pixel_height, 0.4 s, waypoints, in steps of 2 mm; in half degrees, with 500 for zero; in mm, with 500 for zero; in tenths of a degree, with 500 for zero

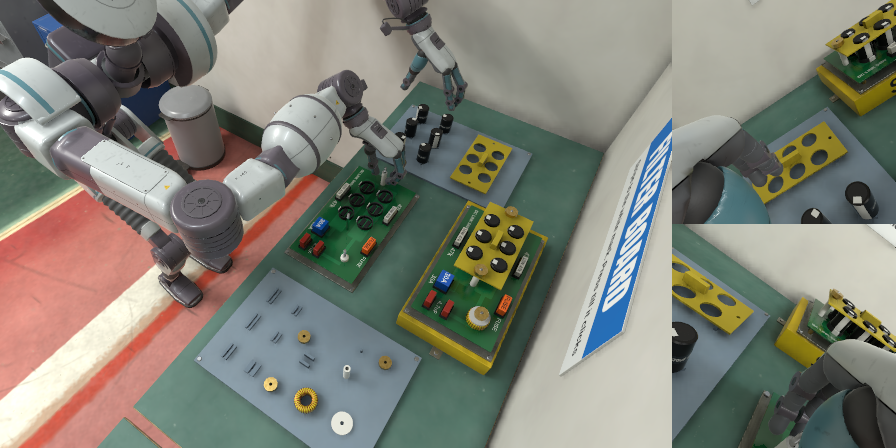R 140 858 789, 5 100 -6, 84 -8 -54, 26, tips 21 35 153, 34 81 155, 9 82 154. L 264 748 977, 0 100 -1, -84 0 54, 119, tips 21 14 152, 30 -130 154, 6 -130 154. Base. Camera 1721, 1 81 58, 100 -2 0

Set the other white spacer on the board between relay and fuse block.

R383167455500500500501t500499500i499500500m500500500 L428093486 B500500500
